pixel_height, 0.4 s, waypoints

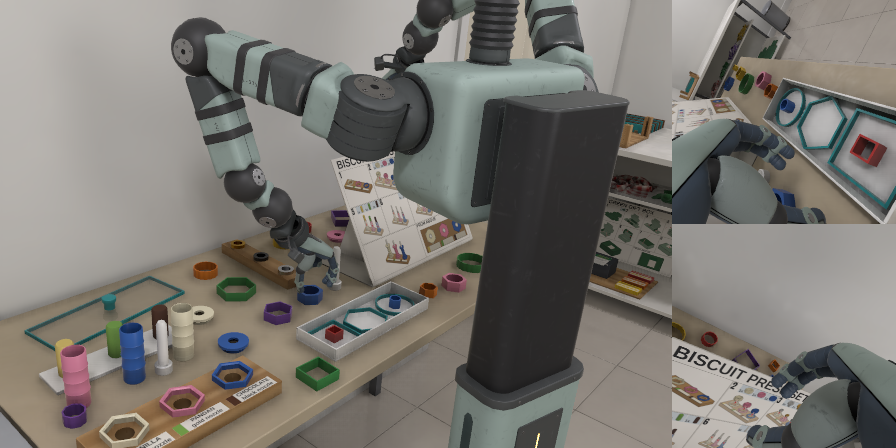R 131 306 1412, 0 100 -1, -31 1 95, 37, tips 13 15 105, 20 64 105, 5 64 105, -9 34 56. L -11 575 1109, -5 99 9, -82 1 -57, 47, tips 13 -9 105, 20 -70 105, 6 -69 105, -8 -34 55. Base. Camera 681, 2 38 93, 100 -5 0

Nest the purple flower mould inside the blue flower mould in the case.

R387113375500500500501t500500500i500500500m500500500r500500500 L259288122495447495499t500500500i500500500m500500500r500500500 B500500500
